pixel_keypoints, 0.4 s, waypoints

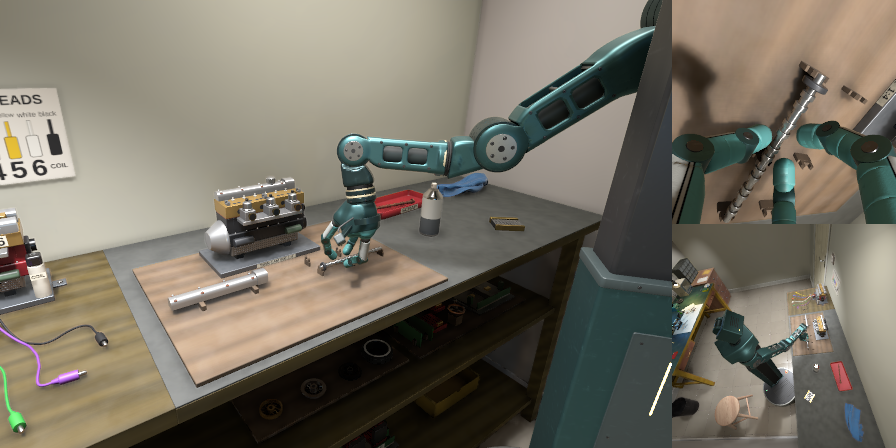R 16 70 918, -25 72 65, -53 -66 53, 24, tips 0 -20 152, 18 10 152, -18 10 152. Base. Camera 443, 2 -93 -37

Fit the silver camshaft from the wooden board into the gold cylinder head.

R522488501511555503502538499t500504500i496498500m504498500 B500500500
